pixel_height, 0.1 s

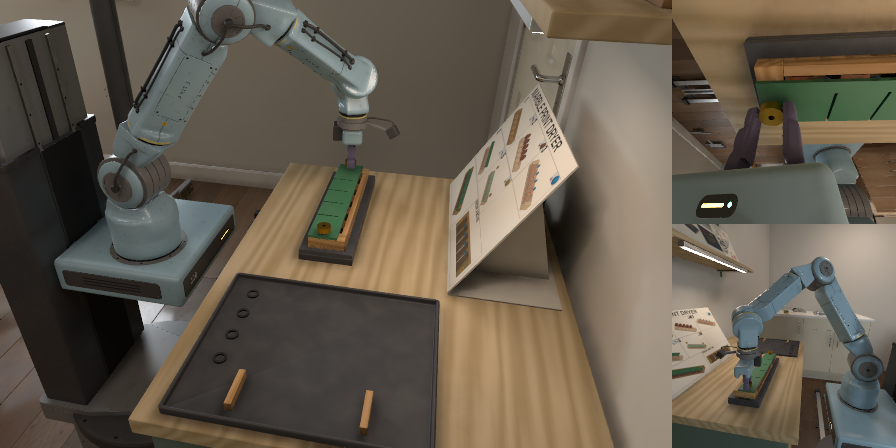R 46 505 1088, 0 100 0, -1 0 -100, 26. Base. Camera 575, 1 53 85, 100 -2 0

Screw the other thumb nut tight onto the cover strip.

R348161070500547500474 B500500500
